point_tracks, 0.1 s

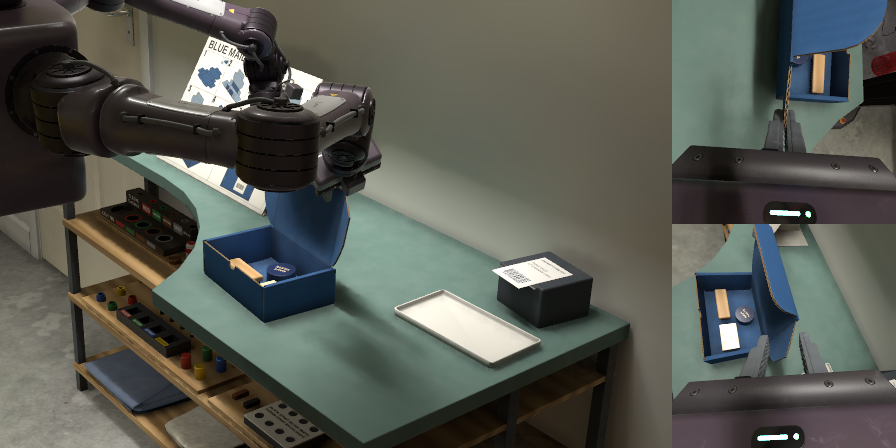R 5 -58 1816, -6 35 94, 88 -42 21, 36. L -125 -90 2084, 4 100 -9, -83 -2 -56, 2. Base. Camera 901, 3 -92 -40
0: (343.2, 157.1, 1.704)
1: (322.8, 194.1, 1.810)
2: (353.4, 179.8, 1.822)
10: (265.9, 111.1, 2.095)
11: (262.9, 174.4, 2.078)
12: (273.1, 174.9, 2.090)
base: (0.000, 0.000, 0.000)

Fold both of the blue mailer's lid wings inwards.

0: (354.2, 147.3, 1.715)
1: (328.0, 195.9, 1.807)
2: (361.7, 192.9, 1.818)
10: (265.9, 111.3, 2.095)
11: (263.4, 174.7, 2.079)
12: (272.9, 175.1, 2.091)
